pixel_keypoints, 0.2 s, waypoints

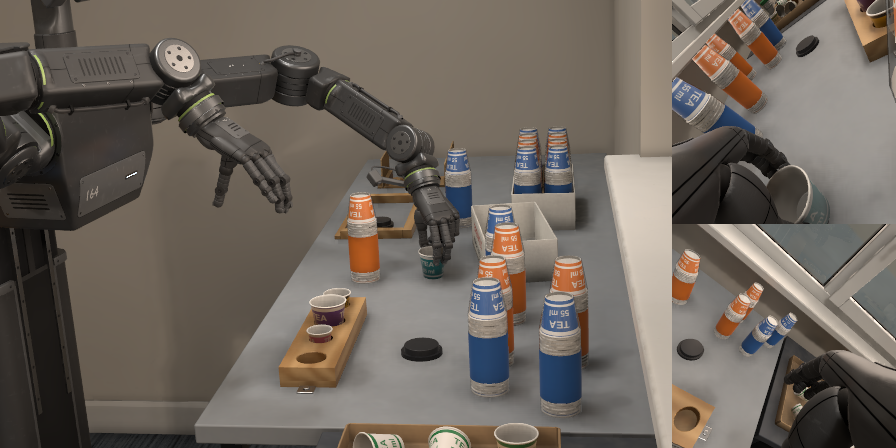R -112 -30 1486, 7 96 28, 93 4 -36, 81, tips 13 -10 103, 18 89 104, 3 90 105, -11 90 102, -24 88 86. L 169 53 1962, 7 96 28, -38 -23 90, 41, tips 12 -12 105, 20 -66 105, 5 -65 105, -8 -34 54, -18 -33 49. Base. Camera 653, -7 -96 -28

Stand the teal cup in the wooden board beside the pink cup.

R407332500 L592438498589532495601542502t500495500i500502500m500502500r500500499l500500499 B500500500
